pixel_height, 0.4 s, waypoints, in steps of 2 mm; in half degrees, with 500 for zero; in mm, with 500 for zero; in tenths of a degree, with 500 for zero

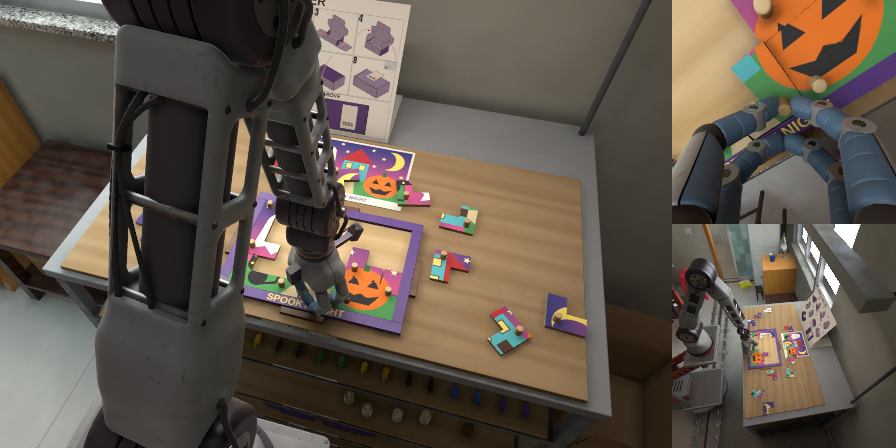R -34 755 443, 2 100 2, 64 0 -77, 7, tips 19 -10 146, 18 12 146, -18 6 144, -18 -6 144. Base. Camera 1677, -1 78 63, 100 1 0

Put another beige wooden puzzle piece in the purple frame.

R318294461500500500493t500509497i500487495m500494497r500506497 B500499500
